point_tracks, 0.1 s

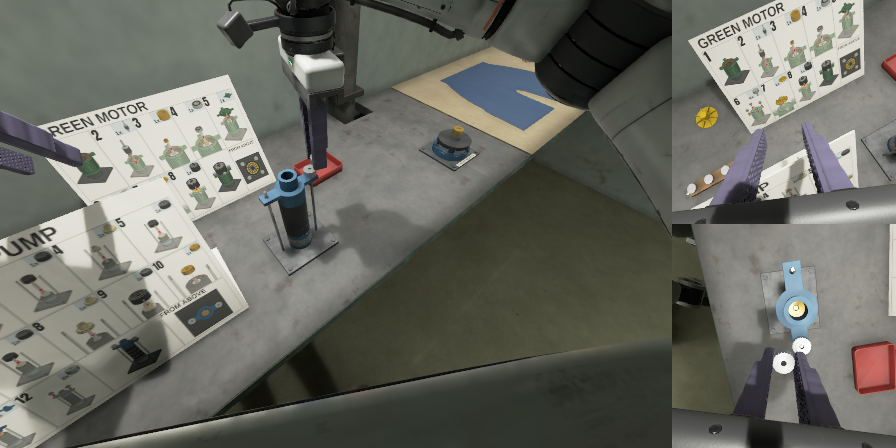R -35 -121 436, 0 61 79, -38 -73 57, 24. L -372 -83 311, -18 7 98, 95 -24 19, 43. Base. Camera 528, 0 -61 -79
0: (309.7, 84.3, 0.341)
1: (319.6, 162.7, 0.423)
2: (311.3, 148.7, 0.448)
10: (-107.7, 107.7, 0.193)
11: (72.4, 153.6, 0.316)
12: (14.0, 162.9, 0.305)
base: (0.000, 0.000, 0.000)

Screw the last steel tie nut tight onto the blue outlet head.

0: (282.5, 91.7, 0.330)
1: (296.5, 166.2, 0.420)
2: (291.5, 159.8, 0.431)
